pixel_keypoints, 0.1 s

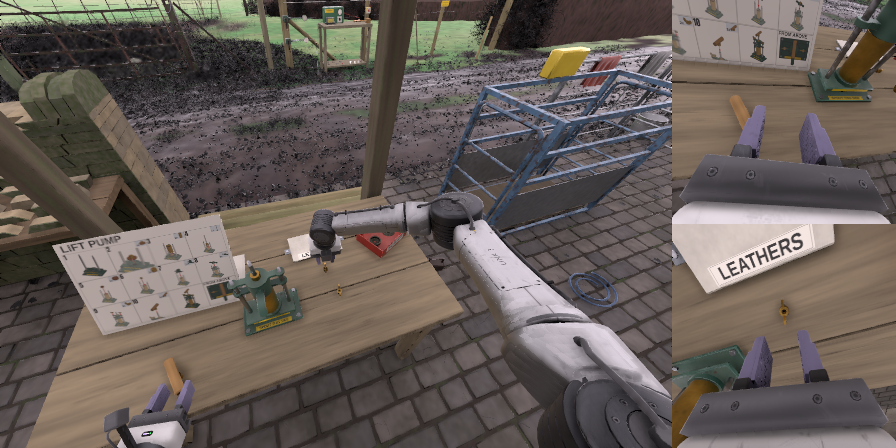R -37 112 789, -2 60 80, 98 -13 12, 34. L -357 375 522, -12 -43 90, 99 -9 8, 43. Base. Camera 1521, 0 -68 -74

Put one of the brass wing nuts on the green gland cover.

R487518547480552535496549533 L306855499355747499325753499 B500500500
